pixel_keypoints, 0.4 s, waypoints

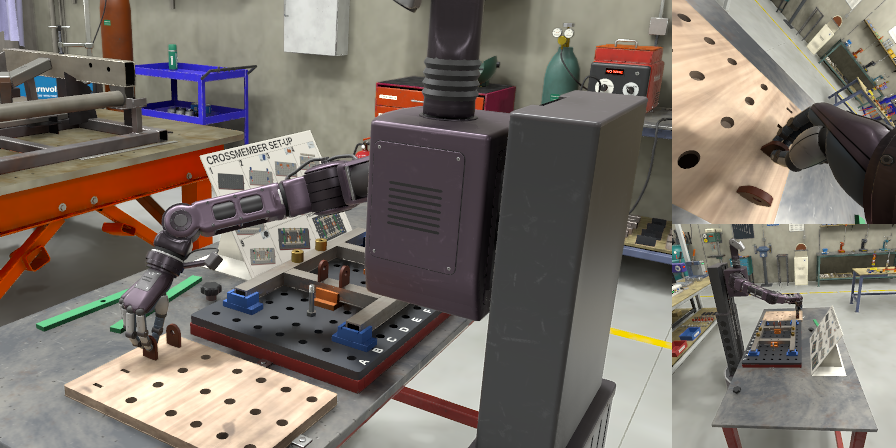R -309 194 1189, -4 95 31, -54 24 -81, 5, tips 13 30 104, 20 48 106, 6 48 105, -9 34 56, -18 33 50. Base. Camera 588, 3 -95 -31

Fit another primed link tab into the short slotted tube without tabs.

R311573500319669498309676502t501508498i499494499m499496499r500500500l500500499 B500500500
